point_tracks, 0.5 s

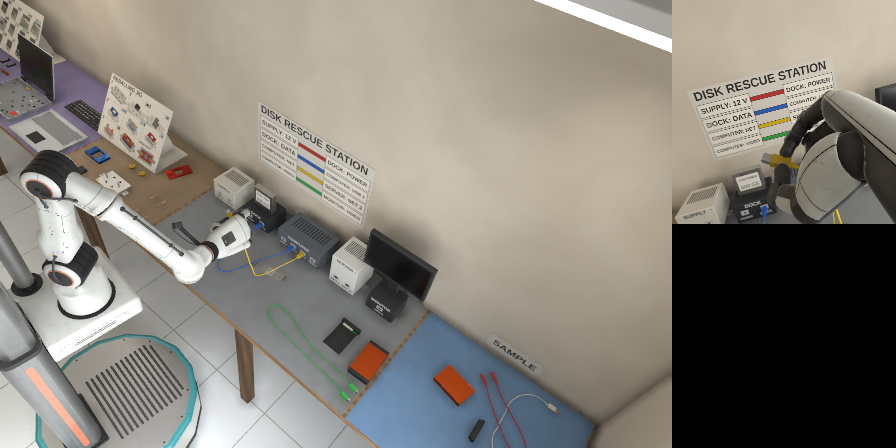R -343 -20 1610, -16 -26 95, 91 -41 4, 1, tips 25 51 154, 27 81 157, 9 64 89, -14 62 79, -31 60 72. Base. Camera 1550, 11 -67 -73
0: (229.9, 226.7, 1.496)
1: (228.5, 218.2, 1.610)
2: (234.3, 215.6, 1.611)
3: (0.025, 0.051, 0.154)
4: (0.027, 0.081, 0.157)
5: (0.009, 0.064, 0.089)
6: (-0.014, 0.062, 0.079)
7: (-0.031, 0.060, 0.072)
base: (0.000, 0.000, 0.000)

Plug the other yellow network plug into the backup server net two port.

0: (230.4, 227.2, 1.496)
1: (229.0, 218.6, 1.609)
2: (234.6, 216.0, 1.610)
3: (0.027, 0.063, 0.148)
4: (0.029, 0.069, 0.150)
6: (-0.015, 0.062, 0.078)
7: (-0.031, 0.060, 0.071)
base: (0.033, -0.137, -0.002)
